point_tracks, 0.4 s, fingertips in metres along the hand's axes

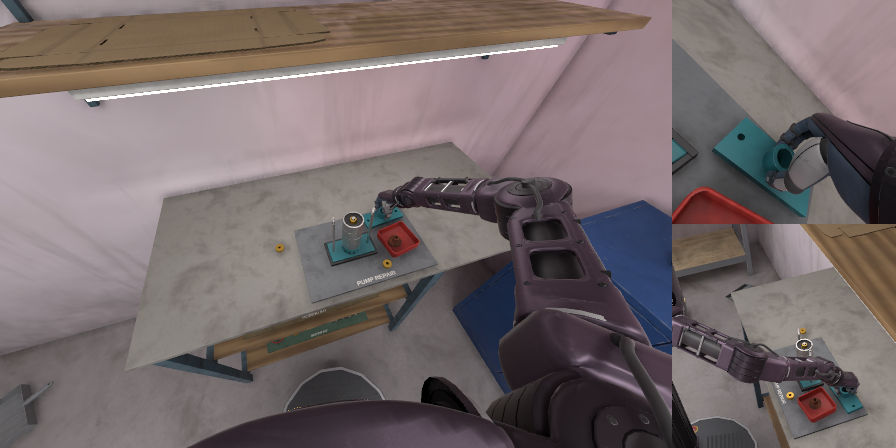R 162 -40 776, 0 62 78, -39 -72 58, 28, tips 13 18 104, 20 59 105, 5 59 105, -9 34 53, -18 33 48. Base. Head -7 52. Camera 1525, 0 -62 -78
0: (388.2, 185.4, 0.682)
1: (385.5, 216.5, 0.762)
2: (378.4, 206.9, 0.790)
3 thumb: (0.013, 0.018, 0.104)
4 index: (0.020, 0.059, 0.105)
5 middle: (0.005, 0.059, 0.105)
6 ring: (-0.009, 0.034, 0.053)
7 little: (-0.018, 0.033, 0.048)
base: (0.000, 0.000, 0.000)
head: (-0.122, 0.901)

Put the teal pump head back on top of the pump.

0: (389.8, 178.0, 0.662)
1: (385.6, 209.2, 0.746)
2: (380.6, 202.5, 0.765)
3 thumb: (0.016, 0.047, 0.094)
4 index: (0.018, 0.043, 0.100)
5 middle: (0.005, 0.044, 0.100)
6 ring: (-0.009, 0.034, 0.051)
7 little: (-0.018, 0.033, 0.045)
